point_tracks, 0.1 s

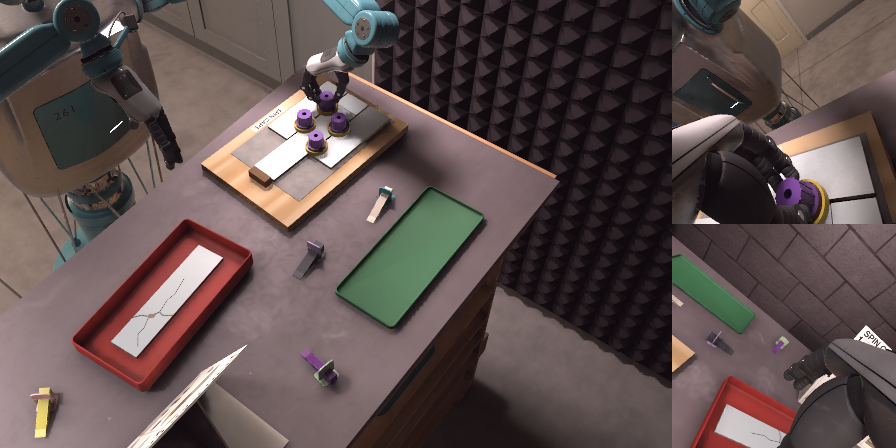R -302 -138 1239, 3 62 79, 69 55 -46, 96, tips 15 -12 123, 21 106 124, 4 106 125. L -18 -268 1563, 3 62 78, 97 16 -17, 21, tips 16 -29 124, 23 -65 125, 5 -65 125. Base. Camera 1130, -3 -62 -79
0: (135.0, 84.7, 1.144)
1: (132.8, 122.7, 1.265)
2: (173.4, 157.7, 1.212)
3: (0.015, -0.012, 0.123)
4: (0.021, 0.106, 0.124)
5: (0.004, 0.106, 0.125)
10: (323.7, 48.8, 1.469)
11: (335.8, 96.2, 1.560)
12: (316.8, 93.7, 1.567)
13: (0.016, -0.029, 0.124)
14: (0.023, -0.065, 0.125)
15: (0.005, -0.065, 0.125)
base: (0.000, 0.000, 0.000)

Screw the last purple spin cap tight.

0: (135.0, 85.0, 1.144)
1: (132.8, 122.9, 1.266)
2: (173.4, 158.0, 1.212)
10: (323.5, 49.5, 1.468)
11: (331.3, 97.5, 1.558)
12: (321.0, 93.0, 1.568)
13: (0.014, -0.046, 0.119)
14: (0.022, -0.056, 0.122)
15: (0.005, -0.056, 0.122)
